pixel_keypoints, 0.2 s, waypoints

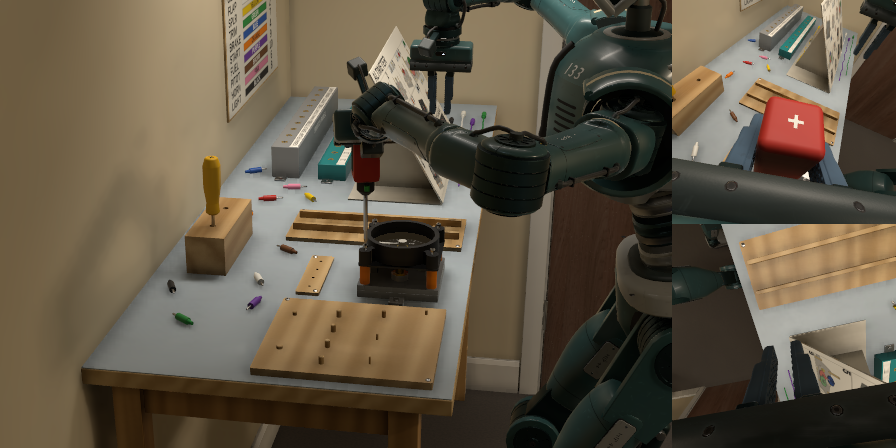R 193 -217 2079, 1 92 39, -98 -6 16, 16. L 45 -134 1780, -7 13 99, 100 -4 8, 42. Base. Camera 809, -1 -92 -38

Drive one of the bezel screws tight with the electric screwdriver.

R604230500 L535352501542376500512378501 B500500500
